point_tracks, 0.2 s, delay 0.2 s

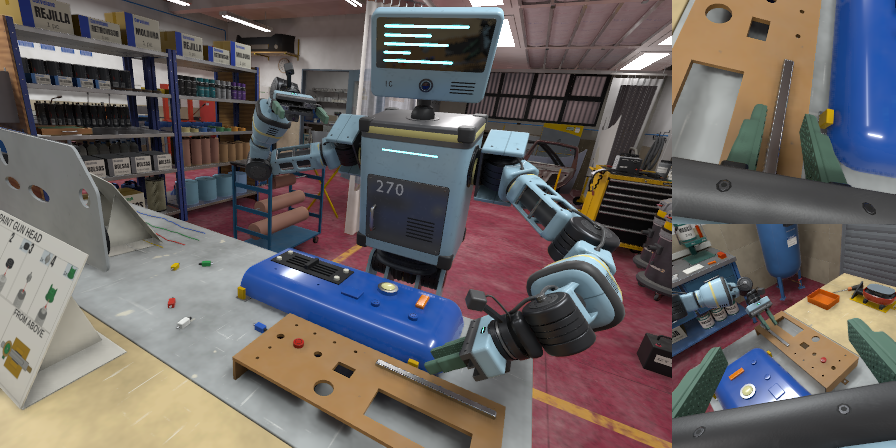R -83 -281 869, 36 59 -72, -90 2 -43, 110. L 180 244 600, -68 48 55, 50 -25 83, 32. Base. Camera 479, 8 -94 -33
0: (290.8, 100.1, 0.956)
1: (325.8, 118.0, 0.898)
2: (278.7, 112.1, 0.841)
10: (498.6, 339.8, 0.534)
11: (438.6, 350.8, 0.622)
12: (431.4, 367.7, 0.579)
base: (0.000, 0.000, 0.000)

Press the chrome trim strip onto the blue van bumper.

10: (496.9, 354.0, 0.541)
11: (437.7, 363.4, 0.628)
12: (430.9, 380.0, 0.588)
